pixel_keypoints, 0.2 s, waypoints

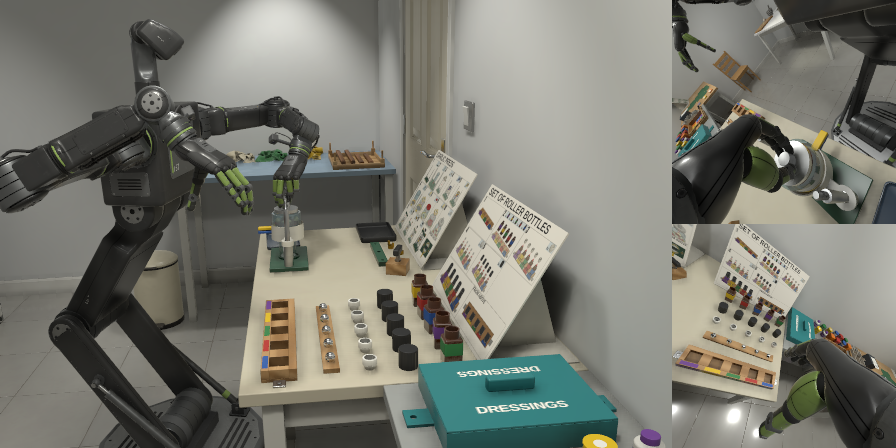R -227 -35 1179, 3 96 28, 98 3 -18, 96, tips 15 -12 123, 21 106 124, 4 106 125, -13 107 122, -28 104 102. L -146 -62 1745, 1 97 26, 43 -24 87, 14, tips 15 -32 124, 24 -60 125, 7 -62 125, -10 -43 55, -22 -42 51. Base. Camera 597, -3 -96 -28

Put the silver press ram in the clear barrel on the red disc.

R378380500356471500412473500t500500500 L448407501451468497447470504t501487496i499504499m499508497r500500500l500500500 B500500500
